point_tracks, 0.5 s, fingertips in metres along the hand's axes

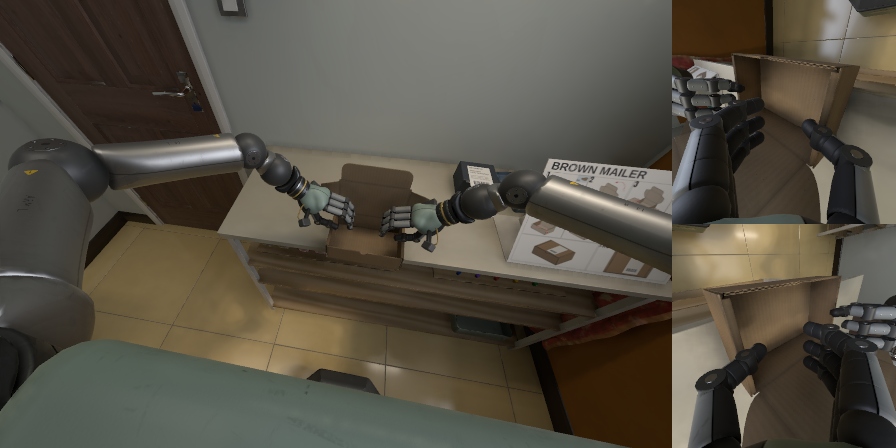R 158 23 681, -65 30 70, -73 -51 -46, 42, tips 0 -29 144, 23 30 147, 0 30 146, -23 30 147. L 15 -5 695, 68 53 50, -70 30 65, 43, tips 0 30 145, 23 -31 147, 0 -30 147, -23 -31 147. Base. Head 10 52. Camera 1443, 0 -62 -79
0: (430.8, 217.6, 0.597)
1: (398.0, 236.5, 0.695)
2: (384.3, 225.5, 0.667)
3 thumb: (0.000, -0.029, 0.144)
4 index: (0.023, 0.030, 0.147)
5 middle: (0.000, 0.030, 0.146)
6 ring: (-0.023, 0.030, 0.147)
10: (309.3, 196.7, 0.635)
11: (332.6, 224.5, 0.715)
12: (348.2, 217.9, 0.674)
13 thumb: (0.000, 0.030, 0.145)
14 index: (0.023, -0.031, 0.147)
15 middle: (0.000, -0.030, 0.147)
16 ring: (-0.023, -0.031, 0.147)
base: (0.000, 0.000, 0.000)
head: (0.173, 0.909)

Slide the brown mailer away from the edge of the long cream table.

0: (430.1, 224.5, 0.617)
1: (401.2, 245.3, 0.722)
2: (380.2, 227.6, 0.675)
3 thumb: (0.000, -0.068, 0.143)
10: (310.1, 203.3, 0.656)
11: (331.9, 229.9, 0.738)
12: (348.3, 223.3, 0.694)
13 thumb: (0.000, 0.036, 0.145)
head: (0.171, 0.911)
